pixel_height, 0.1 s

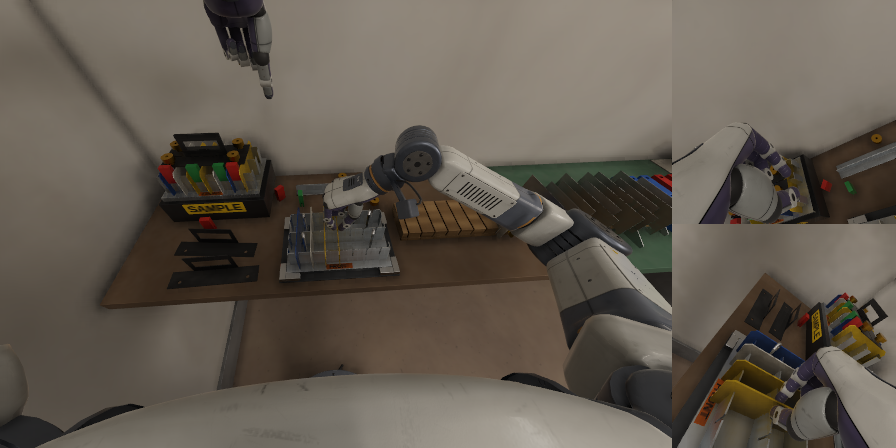R 4 395 309, -11 99 2, -99 -11 6, 0, tips 16 39 124, 16 56 126, 7 45 63, -10 43 56, -22 42 51. L -114 148 412, 0 100 0, 23 0 -97, 4, tips 15 -33 125, 15 -61 125, 6 -44 74, -10 -40 66, -21 -39 60. Base. Head -4 52. Camera 477, 0 78 62, 100 0 0

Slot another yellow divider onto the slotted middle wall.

R337225081500500500506t499492500i499504500m500499504r500498504l500499503 L266084329500500500499t500500500i500500500m500500500r500500499l500500500
